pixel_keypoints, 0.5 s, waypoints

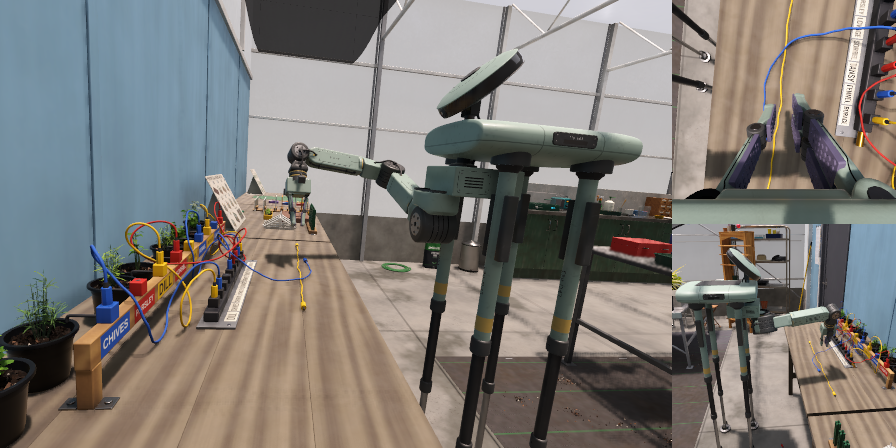R -131 -11 1183, 2 98 -22, -96 -4 -26, 19. Base. Camera 1174, 8 -98 -16

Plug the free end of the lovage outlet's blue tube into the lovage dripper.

R471474538475522576464521576 B500501500
